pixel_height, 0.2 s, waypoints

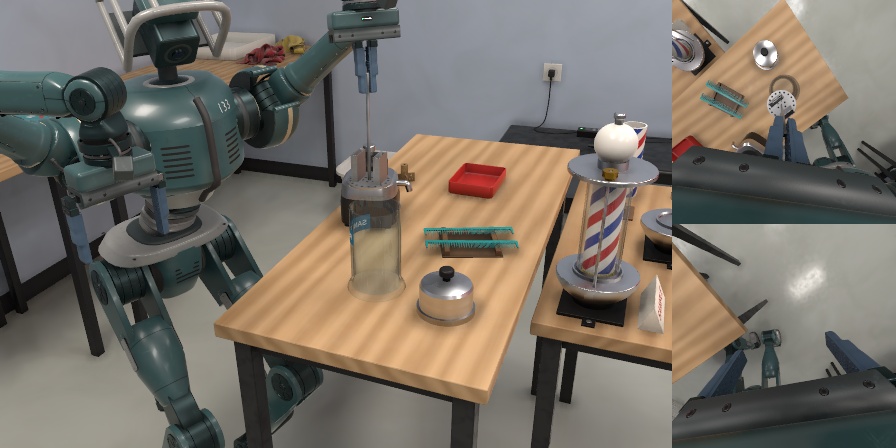R -320 415 847, 0 100 0, -72 0 -69, 110. L 41 274 1102, 4 98 -17, -97 0 -23, 5. Base. Camera 644, -2 43 90, 100 4 0

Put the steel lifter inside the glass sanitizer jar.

R124237230 L372098356500499499495 B500500500
